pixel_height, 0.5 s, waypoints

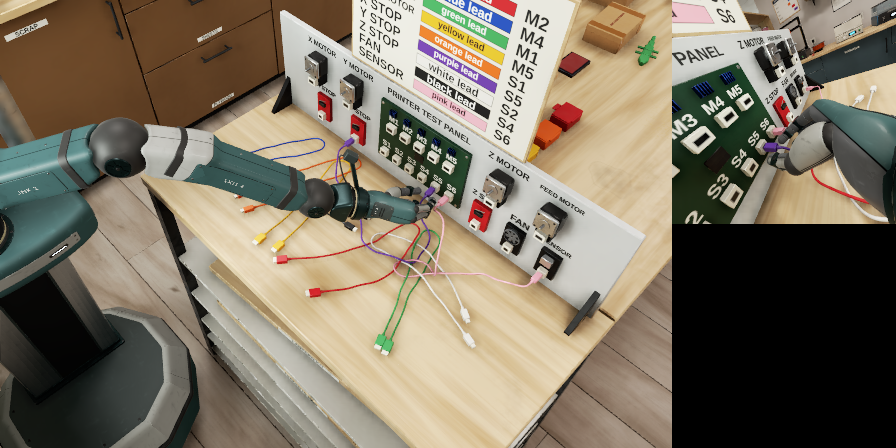R 171 935 809, 64 39 66, 71 0 -70, 11, tips 16 29 125, 15 66 125, 7 44 74. Base. Camera 1009, -1 78 62, 100 1 0

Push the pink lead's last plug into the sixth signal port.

R419198074500501500497t499501500i499498500m500500500 B500500500
